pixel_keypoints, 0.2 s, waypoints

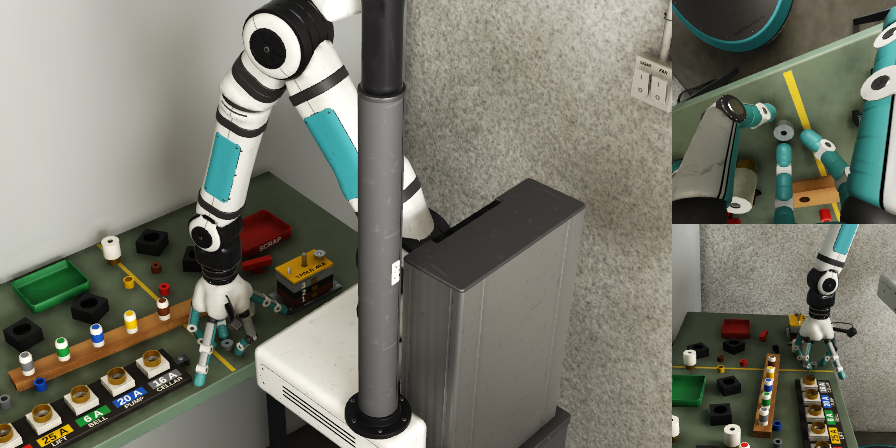R -192 208 1866, 1 82 58, -81 -33 48, 38, tips 0 -27 146, 113 -37 129, 16 21 147, -16 22 146, -113 -36 129. Base. Camera 1250, -1 -82 -57

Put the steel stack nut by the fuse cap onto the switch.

R386595500400681502382667498t500509500i500500500m495493500r505493500l500500500 B500500500
